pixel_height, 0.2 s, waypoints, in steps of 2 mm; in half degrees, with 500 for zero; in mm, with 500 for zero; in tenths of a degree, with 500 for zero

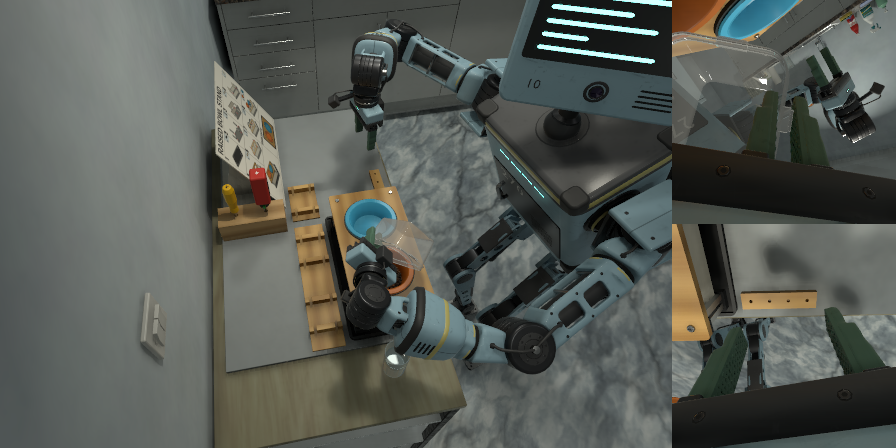R 66 804 883, 1 100 0, -38 0 93, 68. L 73 793 542, 12 28 95, -67 -69 29, 12. Base. Camera 1858, -1 81 59, 100 2 0

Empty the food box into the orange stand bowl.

L377230533484500511488 B500500500
